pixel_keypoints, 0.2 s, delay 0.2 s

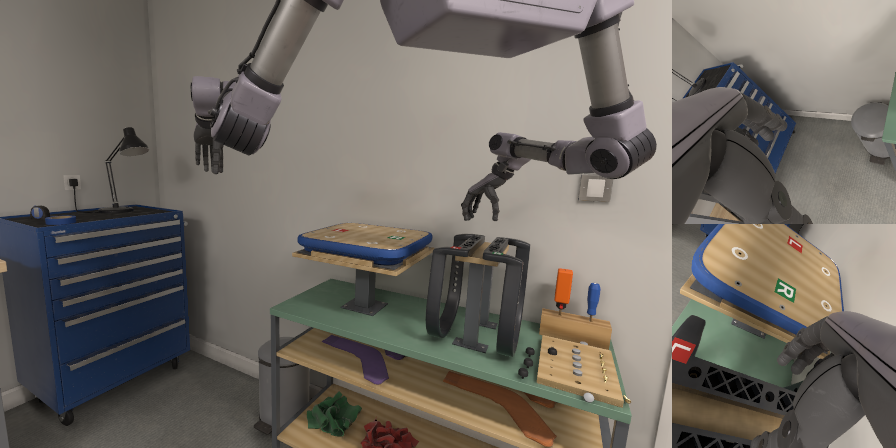R 453 -23 1144, 5 99 10, -70 -4 72, 72, tips 15 4 124, 24 90 126, 5 91 125, -15 90 122, -38 92 108. L -347 -159 1062, -2 99 17, 28 17 -95, 96, tips 15 12 123, 26 -105 124, 5 -106 125, -16 -106 122, -40 -102 103. Base. Camera 1263, 2 -99 -17

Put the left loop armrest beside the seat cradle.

R634442520643500540620496515t500509500i499490500m500489500r501489500l503489502 L379354500
